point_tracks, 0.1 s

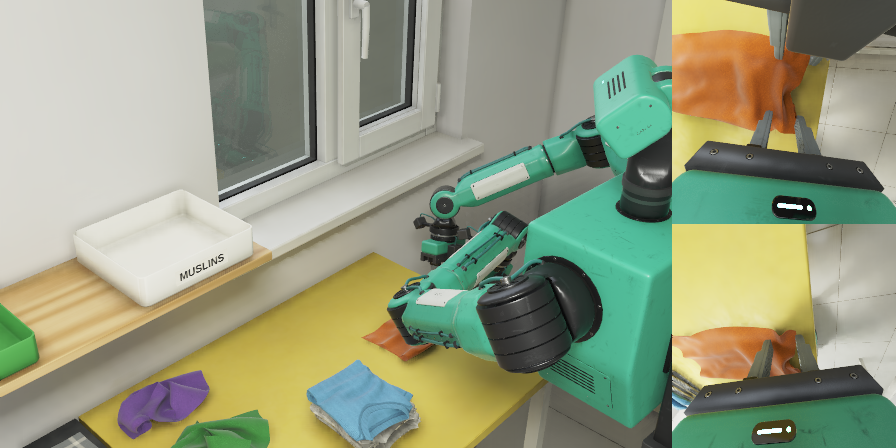R 251 153 1975, -2 98 21, 72 -13 68, 34. L 312 187 1913, -31 82 48, 73 -12 67, 34. Base. Camera 1907, 0 -87 -49
0: (442.9, 238.2, 1.950)
1: (433.4, 289.5, 1.957)
2: (447.9, 285.3, 1.994)
10: (491.3, 262.5, 1.856)
11: (477.7, 301.9, 1.931)
12: (463.3, 306.3, 1.895)
base: (0.000, 0.000, 0.000)

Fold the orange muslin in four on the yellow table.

0: (444.4, 236.7, 1.952)
1: (436.3, 287.9, 1.964)
2: (450.9, 282.7, 1.999)
10: (492.6, 261.1, 1.857)
11: (480.6, 299.4, 1.936)
12: (466.0, 304.8, 1.901)
